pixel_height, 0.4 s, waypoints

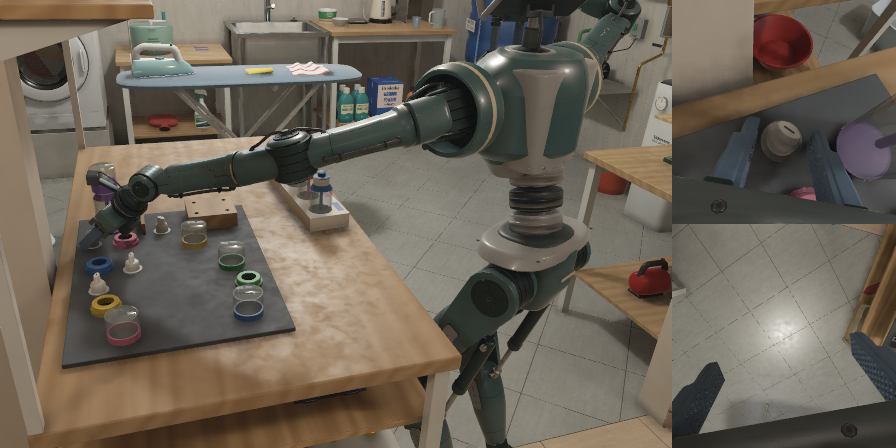R 500 289 1797, 0 100 0, -72 0 -69, 110. L -496 610 1145, -69 70 19, 25 -1 97, 42. Base. Camera 639, 2 44 90, 100 -3 0

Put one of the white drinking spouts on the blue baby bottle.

R504045351 L093237029500500500475 B500500500
